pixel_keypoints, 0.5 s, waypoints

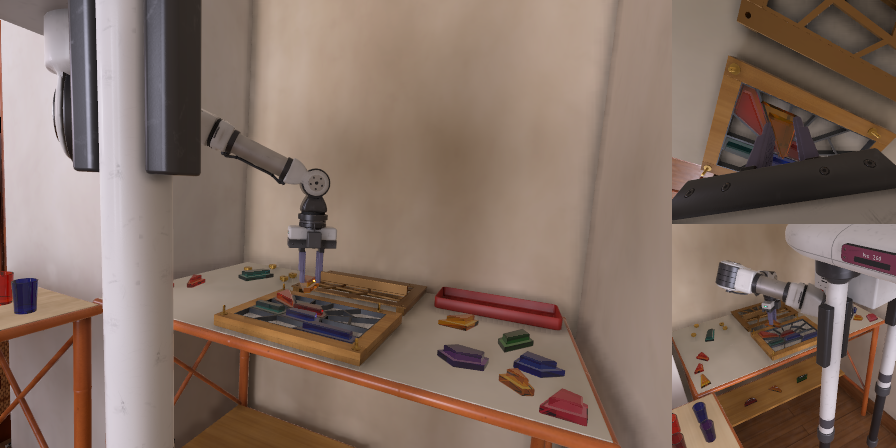R -62 127 893, -5 99 9, 98 3 20, 26. Base. Camera 297, 6 -99 -10

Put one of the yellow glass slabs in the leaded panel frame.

R472510506465584509473584503 B500500500
